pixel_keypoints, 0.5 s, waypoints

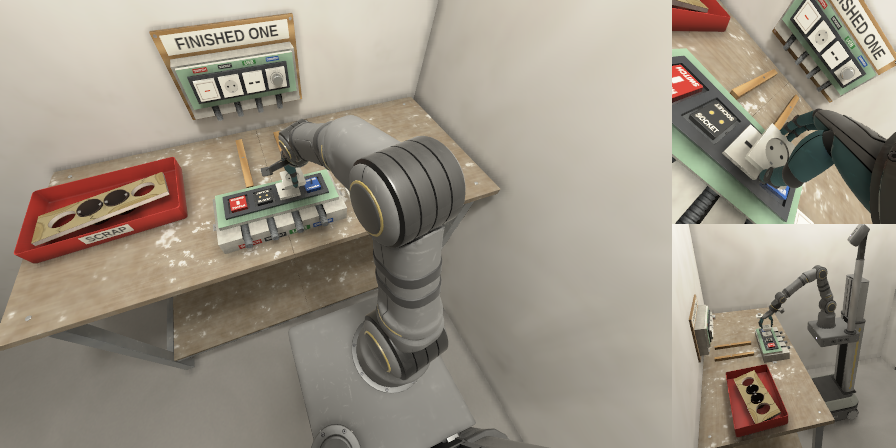R -118 -130 713, 1 57 82, -35 -77 54, 53, tips 13 9 105, 20 74 106, 6 74 105. Base. Camera 642, 0 -57 -82

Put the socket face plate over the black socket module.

R413392495426455502423433491t503538489i498480498m499478495 B500500500
